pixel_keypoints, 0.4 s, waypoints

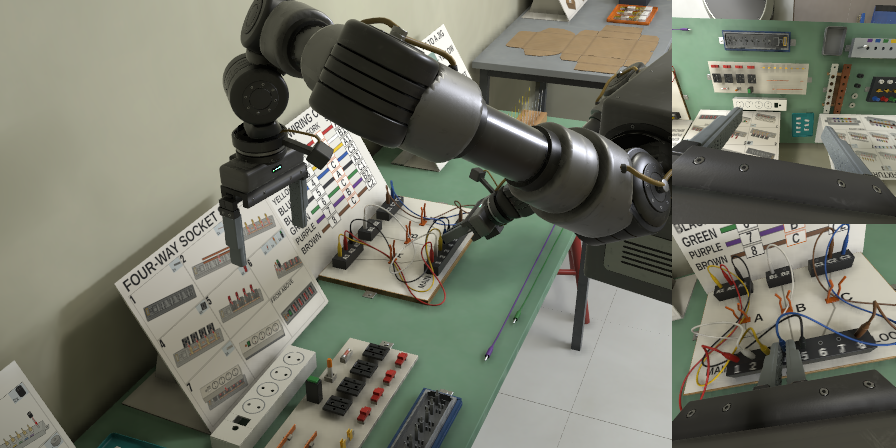R 246 24 1849, -66 41 63, 45 -45 77, 8. L -88 17 1138, 5 87 49, -62 41 -67, 110. Base. Camera 998, -5 -87 -49

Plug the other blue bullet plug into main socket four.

R655488504611527505614520502 L424395501398549501464488501 B500500500
